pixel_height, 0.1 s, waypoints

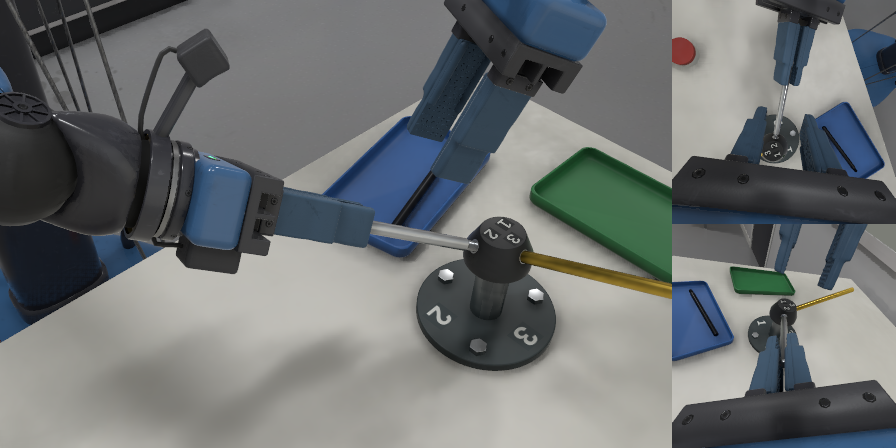R 9 360 373, 88 42 21, 41 -47 -78, 9. L 74 303 394, -40 91 -14, -24 4 97, 40. Camera 498, 0 70 72, 100 0 0

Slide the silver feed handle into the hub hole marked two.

R348222138569533516497 L444141194
